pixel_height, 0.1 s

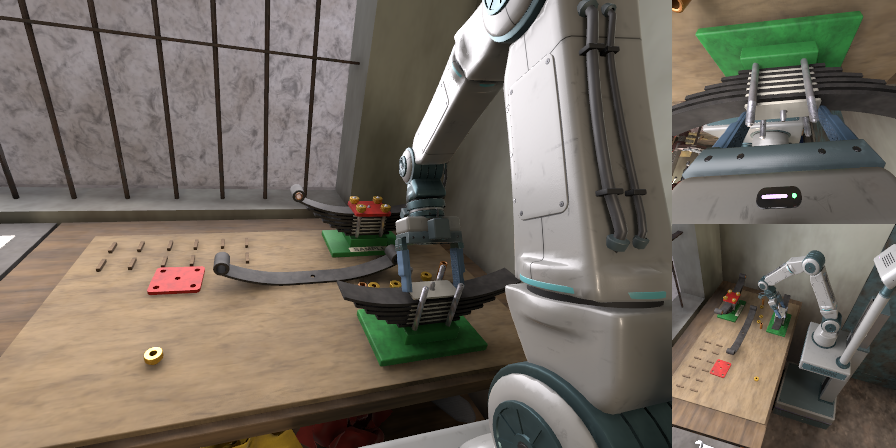R 215 332 475, 14 81 -57, 97 1 26, 97. Base. Camera 462, 5 44 90, 99 -11 0

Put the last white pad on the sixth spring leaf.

R432285124501500500496 B500500500
